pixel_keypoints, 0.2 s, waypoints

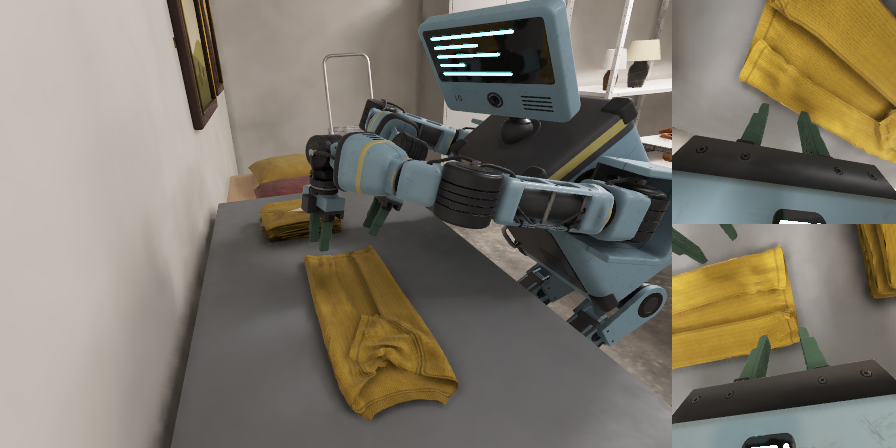R 89 7 956, -40 87 28, -21 -38 90, 40. L -39 40 871, -10 93 36, 51 36 -78, 41. Base. Camera 483, -6 -91 -41

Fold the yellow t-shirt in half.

R553443499 L485451525485532522474517524 B500500500
